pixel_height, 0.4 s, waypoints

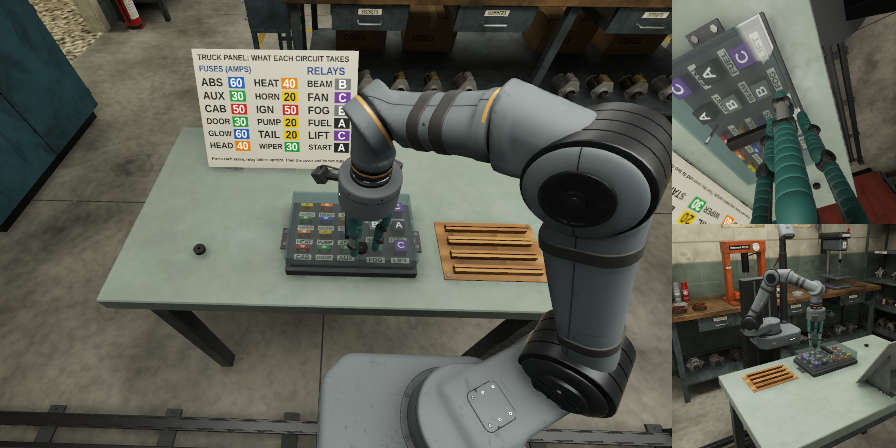R 55 545 353, 1 100 0, 30 0 -95, 37. Base. Head 2 54. Camera 646, 0 81 59, 100 0 0

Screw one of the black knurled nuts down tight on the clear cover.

R361242102500393499501 B500500500 E499500
